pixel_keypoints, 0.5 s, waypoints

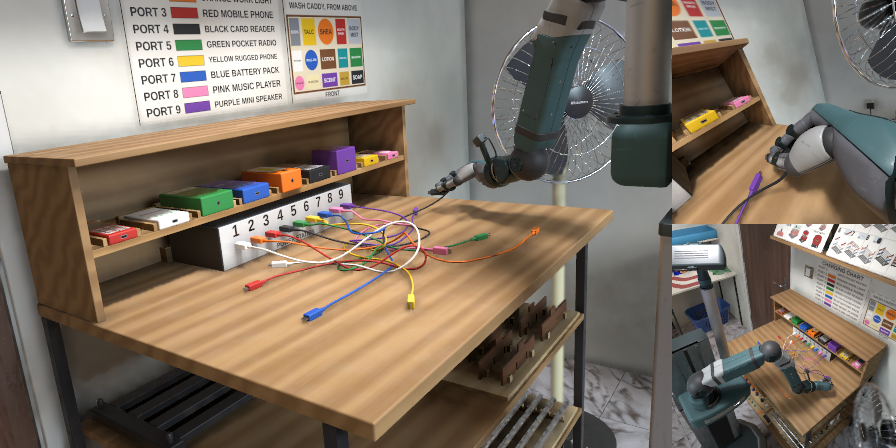R 243 -83 1360, -79 43 43, 31 -32 89, 0, tips 18 37 124, 23 47 124, 5 51 126. Base. Camera 1117, -8 -96 -25

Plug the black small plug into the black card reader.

R632403468578423462580428462t499516494i498494497m500489494 B500500500
